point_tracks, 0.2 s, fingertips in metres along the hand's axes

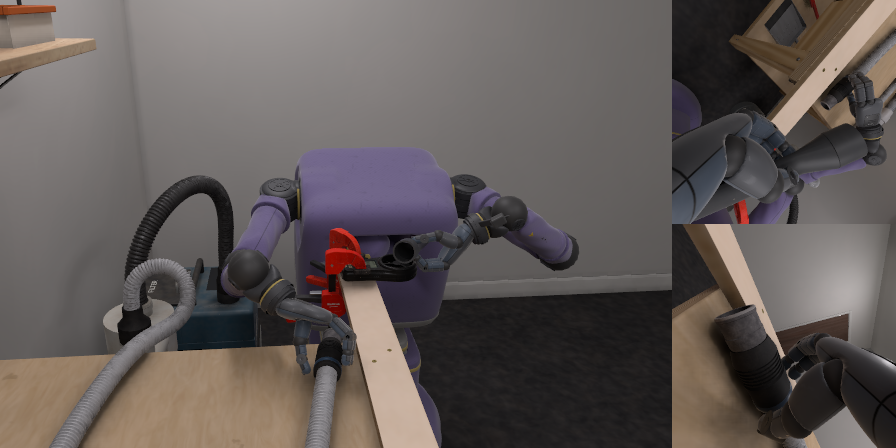R -18 226 942, 20 95 -23, 96 -24 -17, 55, tips 17 6 106, 26 77 107, 7 77 107. L 158 44 1129, -97 -18 -13, 21 -96 -20, 8, tips 16 -29 105, 26 -53 106, 7 -53 106. Camera 1491, 1 -93 -36
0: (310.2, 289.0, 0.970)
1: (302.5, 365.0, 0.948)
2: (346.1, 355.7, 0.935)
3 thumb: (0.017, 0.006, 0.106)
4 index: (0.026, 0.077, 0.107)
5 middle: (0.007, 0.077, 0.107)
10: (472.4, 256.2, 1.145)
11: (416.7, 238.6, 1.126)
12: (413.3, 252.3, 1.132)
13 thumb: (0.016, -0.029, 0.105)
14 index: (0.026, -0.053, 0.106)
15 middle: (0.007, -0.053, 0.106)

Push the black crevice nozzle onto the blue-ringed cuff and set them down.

0: (311.5, 295.1, 0.966)
1: (302.2, 371.7, 0.946)
2: (348.6, 362.2, 0.932)
3 thumb: (0.017, 0.002, 0.106)
4 index: (0.026, 0.078, 0.107)
10: (472.3, 256.0, 1.145)
11: (416.2, 240.4, 1.127)
12: (413.8, 250.1, 1.131)
13 thumb: (0.023, -0.067, 0.082)
14 index: (0.026, -0.025, 0.089)
15 middle: (0.007, -0.036, 0.098)
